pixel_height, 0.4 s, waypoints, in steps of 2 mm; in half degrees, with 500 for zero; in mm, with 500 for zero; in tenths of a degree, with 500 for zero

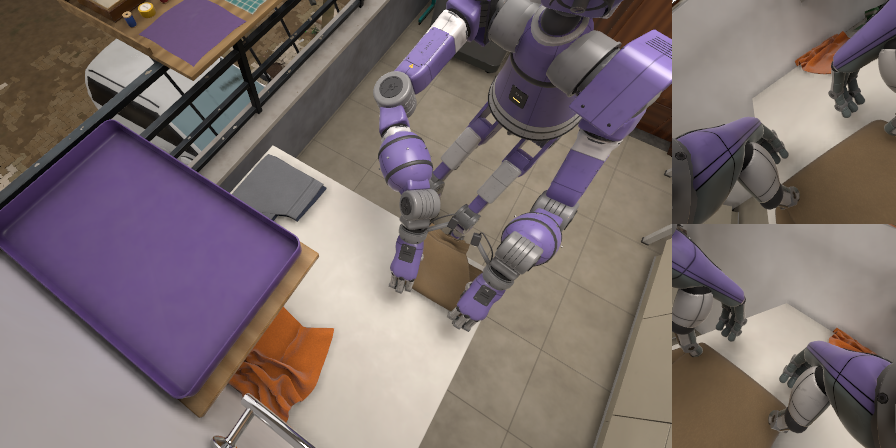R 181 881 238, 15 99 -5, -38 1 -93, 43, tips 15 19 124, 21 76 125, 4 77 126, -13 77 121. L 299 881 161, -1 100 3, 56 -2 83, 43, tips 15 -18 124, 21 -76 125, 4 -77 125, -13 -77 122. Base. Camera 1739, -1 92 40, 100 1 0

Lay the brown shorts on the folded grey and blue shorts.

R408277411506501498502t500499500m500500500r500500500 L455304411508499495501t500501500i500501500m500500500r500500500
